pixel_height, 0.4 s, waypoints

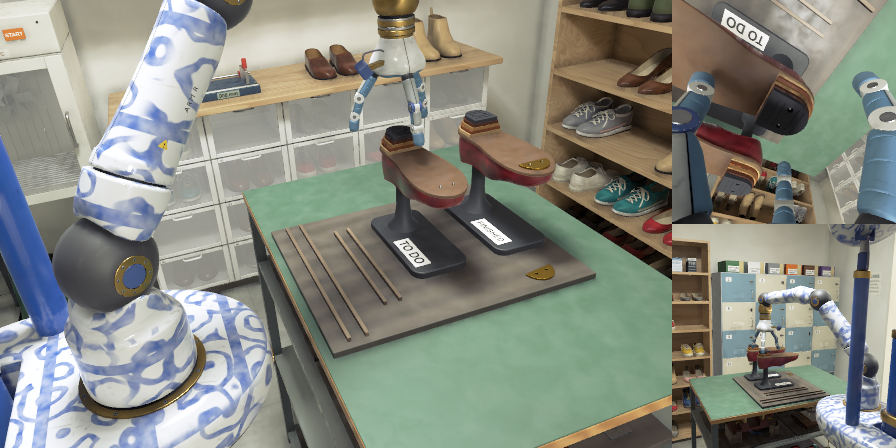R 85 338 920, 1 100 0, -33 0 94, 139, tips 0 -78 148, 67 39 148, -66 38 149. Base. Camera 566, -4 50 86, 100 7 0

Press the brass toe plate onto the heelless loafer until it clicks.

R397119233500500500494t500509498i497498498m502499498 B500500500
